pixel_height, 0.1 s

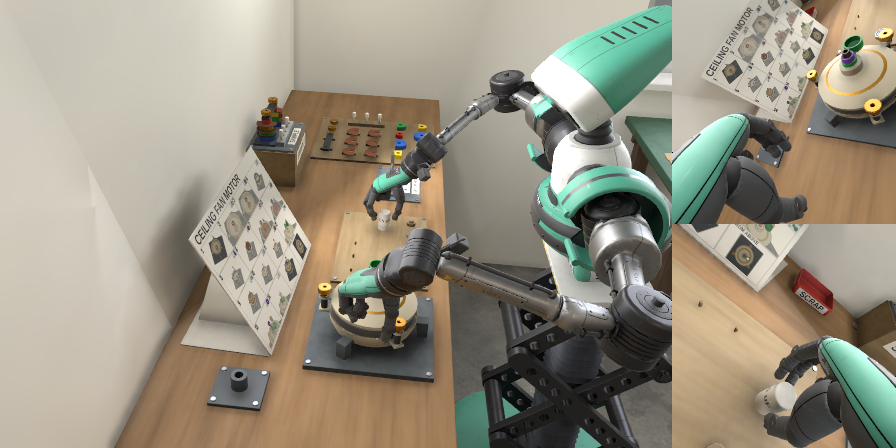R 155 887 1509, 0 100 0, -100 0 10, 38, tips 15 20 125, 24 73 125, 6 72 125, -10 42 59, -22 40 53. L 80 706 847, 0 100 0, 62 -1 -78, 52, tips 15 -13 124, 24 -80 125, 6 -80 125, -10 -40 66, -21 -39 60. Base. Camera 926, 2 52 85, 100 -3 0

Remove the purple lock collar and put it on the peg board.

R383214039500500500501t500500500i500501500m500501500r500499505l501499504 L370323219500500500499t500500500i500501500m500501500r499500500l500500500 B500500500
